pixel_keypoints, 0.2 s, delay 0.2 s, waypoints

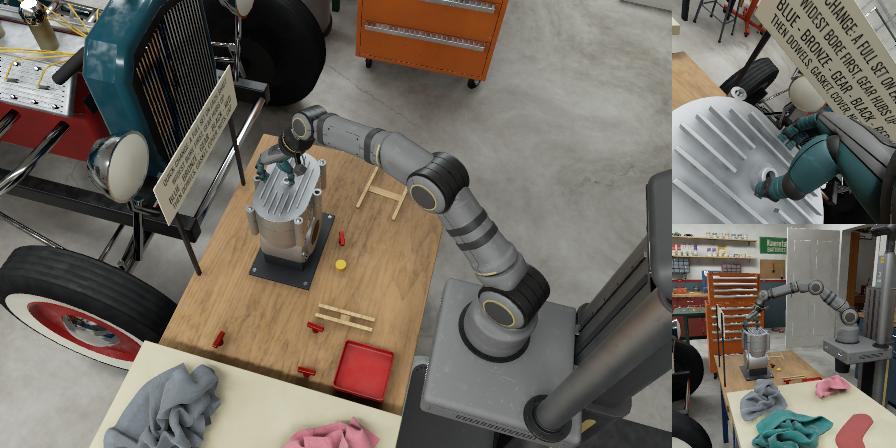R -137 -107 1309, 10 58 81, -95 -17 24, 50, tips 13 6 105, 21 69 105, 5 69 105. Base. Camera 2028, 1 -56 -83

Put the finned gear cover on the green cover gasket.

R432378500451434502432430498t503537491i498480496m499481494 B500501500
